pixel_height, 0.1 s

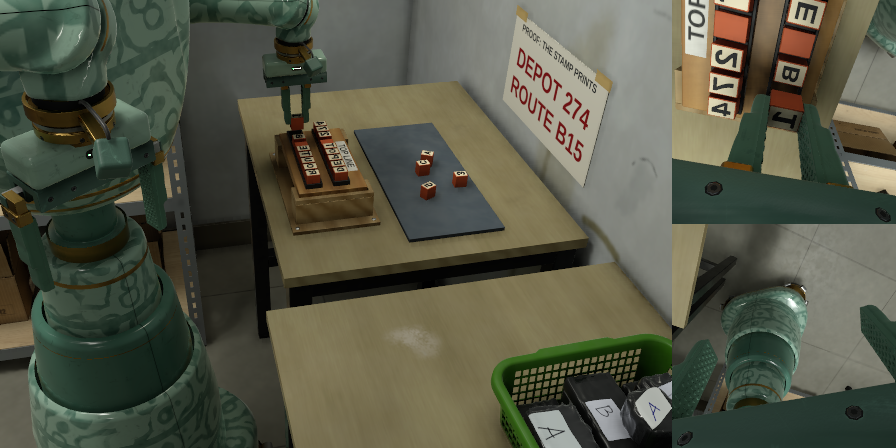R -206 406 517, 0 100 0, -66 0 -75, 110. L -63 642 1219, 2 100 -1, -98 2 -22, 23. Base. Camera 760, 1 59 81, 100 -2 0

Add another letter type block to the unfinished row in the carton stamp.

R101243355 L296117113500500500477
